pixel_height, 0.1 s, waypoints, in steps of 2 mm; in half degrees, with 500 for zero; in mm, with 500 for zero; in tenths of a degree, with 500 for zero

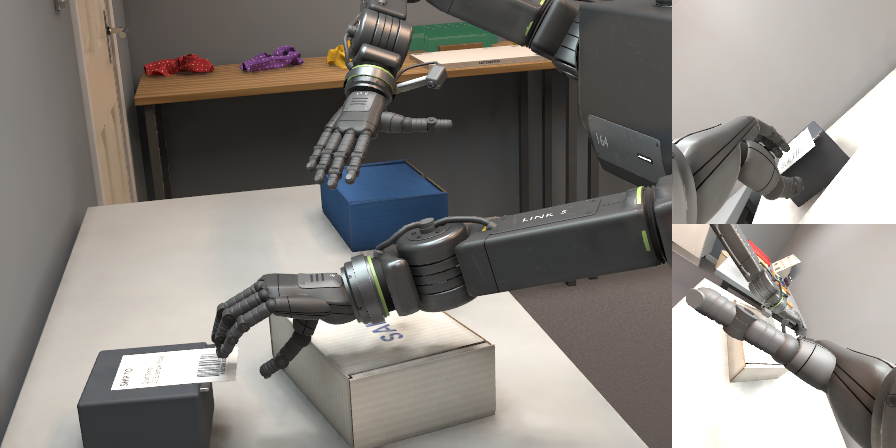R 16 307 1151, -5 99 -13, -35 -14 -93, 81, tips 103 1 27, 22 121 81, 4 129 86, -15 122 82, -32 104 71. L -109 385 859, -62 78 -4, 78 62 4, 35, tips 13 -16 105, 17 -63 106, 3 -64 105, -10 -64 102, -23 -66 92. Base. Camera 1270, -2 29 96, 100 7 0

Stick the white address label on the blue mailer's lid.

R365187481500501500500t499500500i500501498m500500500l500500499 L228360439500500500499t500500500i500500500m500500500r500500500l500500500 B500500500
